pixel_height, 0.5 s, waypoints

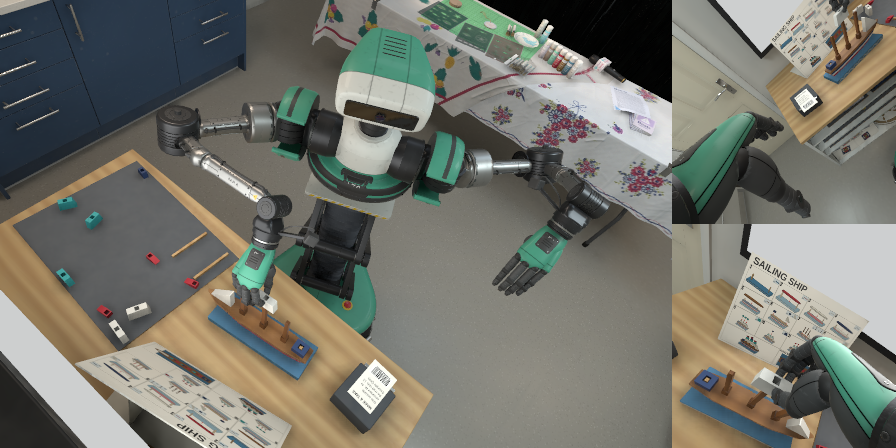R -13 896 407, 16 98 -11, -49 -1 -87, 12, tips 15 32 124, 21 60 125, 3 60 125, -12 55 122, -27 57 109. L 557 782 471, 0 100 0, 70 -1 72, 96, tips 15 12 123, 21 -106 124, 4 -106 125, -13 -107 122, -28 -104 102. Base. Camera 1146, 14 81 57, 98 -17 0

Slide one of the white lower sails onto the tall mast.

R261304196500500500488t501512497i500492498m500495498r500500500l500500500 L510268364 B500500500
